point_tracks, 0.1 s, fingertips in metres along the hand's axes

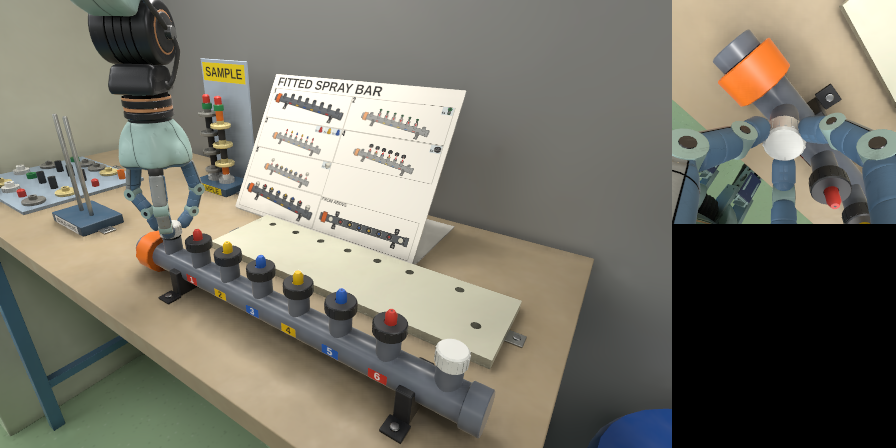R -243 -2 592, -1 91 42, 97 11 -20, 24, tips 0 -20 147, 17 10 146, -18 10 146. Base. Camera 353, 1 -90 -43
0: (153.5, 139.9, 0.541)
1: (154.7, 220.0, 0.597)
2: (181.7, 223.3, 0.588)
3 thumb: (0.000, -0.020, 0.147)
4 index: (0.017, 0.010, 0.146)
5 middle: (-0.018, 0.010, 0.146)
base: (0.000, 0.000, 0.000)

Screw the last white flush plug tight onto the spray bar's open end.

0: (153.4, 140.0, 0.541)
1: (162.9, 218.8, 0.601)
2: (173.5, 224.5, 0.583)
3 thumb: (0.000, -0.011, 0.143)
4 index: (0.009, 0.006, 0.142)
5 middle: (-0.010, 0.005, 0.143)
